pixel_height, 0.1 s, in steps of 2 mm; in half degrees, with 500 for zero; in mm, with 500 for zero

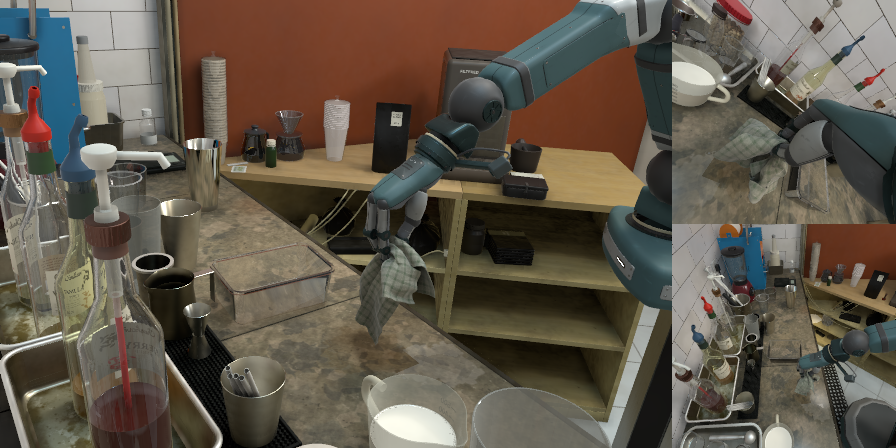R 95 373 750, -7 100 -2, -90 -7 -43, 0, tips 21 41 124, 22 56 127, 7 48 124. Camera 1445, 2 41 91, 100 -5 0

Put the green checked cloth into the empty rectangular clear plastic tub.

R361224549500507500500t500538478i497467483m497490494
